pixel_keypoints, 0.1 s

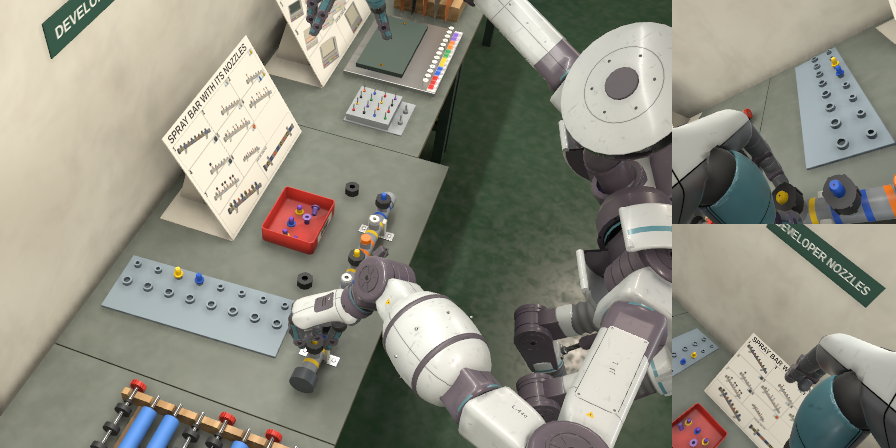R 29 -388 1580, -4 68 73, -99 -10 4, 119, tips 21 -14 152, 30 130 154, 6 130 155. L -42 231 1556, -5 68 73, 100 4 3, 14, tips 23 -34 153, 23 -82 155, 9 -55 79. Base. Camera 1398, 4 -68 -73

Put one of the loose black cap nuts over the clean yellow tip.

R517134500t500500500i500500500 L480621501483677500473674502t500490498i502511498m500500500 B500500500
